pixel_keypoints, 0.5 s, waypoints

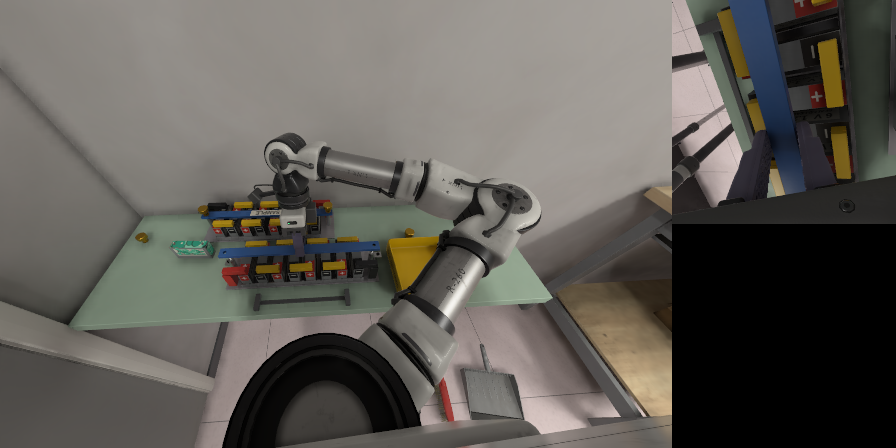R -86 56 541, 2 83 55, -6 -55 83, 24. Base. Head -6 48. Camera 542, 0 -66 -75

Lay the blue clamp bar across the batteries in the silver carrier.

R458468519464537537464528499 B500500500
